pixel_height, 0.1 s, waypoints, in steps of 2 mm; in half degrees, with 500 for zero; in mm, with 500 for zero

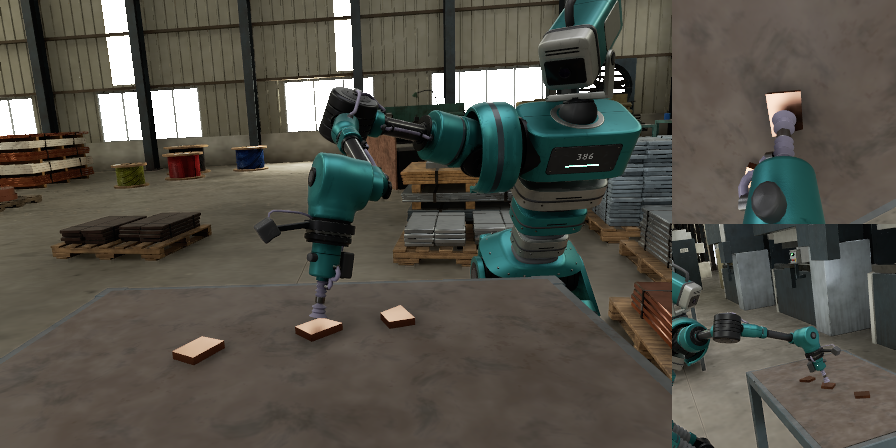R -38 255 633, -18 95 -24, -71 4 70, 40. Camera 1127, -1 20 98, 100 5 0

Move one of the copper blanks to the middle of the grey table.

R331293449497508497500
